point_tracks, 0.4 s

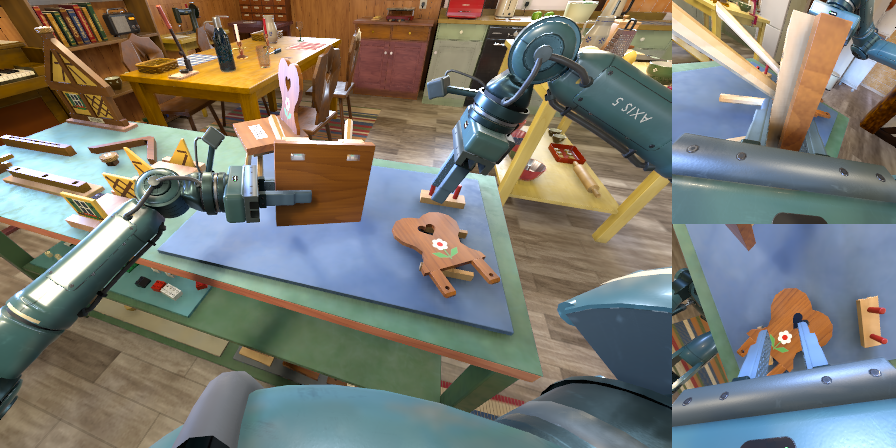R 178 -62 444, -26 65 71, 28 -65 70, 35. L -58 -57 449, 96 -6 27, 25 58 -78, 29. Base. Head -20 43. Camera 415, 0 -73 -68
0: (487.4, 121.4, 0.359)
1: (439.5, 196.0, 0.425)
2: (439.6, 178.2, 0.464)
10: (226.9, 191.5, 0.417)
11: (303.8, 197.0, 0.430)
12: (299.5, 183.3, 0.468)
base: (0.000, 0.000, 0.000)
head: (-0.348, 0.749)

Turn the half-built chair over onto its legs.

0: (484.8, 128.7, 0.363)
1: (436.0, 210.2, 0.413)
2: (452.3, 181.2, 0.482)
10: (230.5, 186.3, 0.410)
11: (306.1, 179.5, 0.439)
12: (303.1, 177.5, 0.458)
